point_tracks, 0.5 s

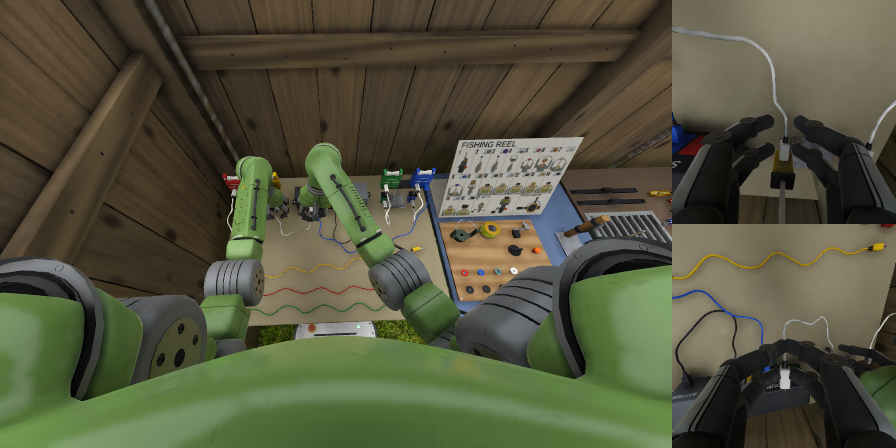R -82 -34 750, -21 44 87, -98 -6 -21, 0, tips 19 -2 145, 18 6 147, -18 11 146, -18 -10 146. L -224 -45 855, 0 39 92, -99 10 -4, 21, tips 18 18 147, 18 -19 147, -18 -18 147, -18 18 147. Base. Camera 813, 0 -45 -90
0: (315.3, 192.7, 0.645)
1: (313.3, 213.0, 0.752)
2: (307.3, 212.6, 0.748)
3: (0.019, -0.002, 0.145)
4: (0.018, 0.006, 0.147)
5: (-0.018, 0.011, 0.146)
6: (-0.018, -0.010, 0.146)
10: (266.8, 195.0, 0.744)
11: (270.2, 211.7, 0.854)
12: (281.1, 210.7, 0.855)
13: (0.018, 0.018, 0.147)
14: (0.018, -0.019, 0.147)
15: (-0.018, -0.018, 0.147)
16: (-0.018, 0.018, 0.147)
base: (0.000, 0.000, 0.000)

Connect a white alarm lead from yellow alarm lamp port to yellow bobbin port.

0: (313.8, 191.6, 0.644)
1: (311.9, 212.2, 0.751)
2: (305.8, 211.7, 0.746)
3: (0.018, 0.034, 0.115)
4: (0.018, -0.046, 0.094)
5: (-0.018, -0.039, 0.100)
6: (-0.018, 0.040, 0.099)
10: (255.2, 184.6, 0.677)
11: (260.4, 204.2, 0.786)
12: (272.5, 203.2, 0.788)
13: (0.019, 0.018, 0.147)
14: (0.018, -0.019, 0.146)
15: (-0.018, -0.020, 0.147)
